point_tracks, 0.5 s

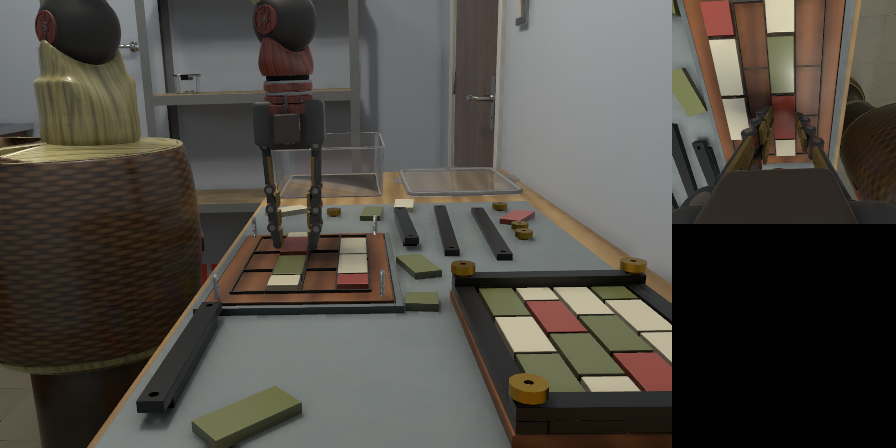R -56 11 849, 3 97 24, -100 2 4, 35. Camera 268, -3 -97 -24
0: (290.1, 143.9, 0.820)
1: (314.3, 230.7, 0.848)
2: (274.7, 231.6, 0.850)

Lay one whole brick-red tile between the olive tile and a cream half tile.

0: (289.9, 146.6, 0.821)
1: (319.6, 233.0, 0.848)
2: (269.0, 234.3, 0.851)
